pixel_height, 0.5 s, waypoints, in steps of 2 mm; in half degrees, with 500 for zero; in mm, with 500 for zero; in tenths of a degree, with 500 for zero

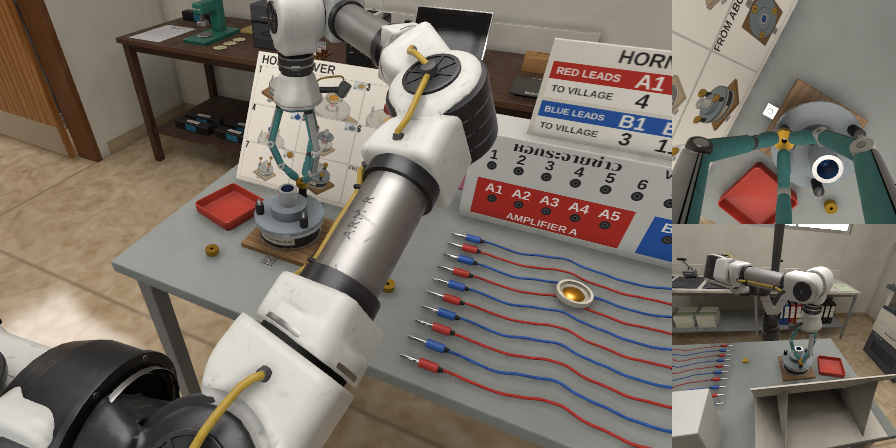R -67 449 740, 0 100 0, -43 0 -90, 13, tips 0 -13 199, 11 6 199, -11 6 200. Base. Camera 1385, 0 61 79, 100 0 0

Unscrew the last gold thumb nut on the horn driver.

R301174468500643500500t500500500i499500500m500500500 B500500500
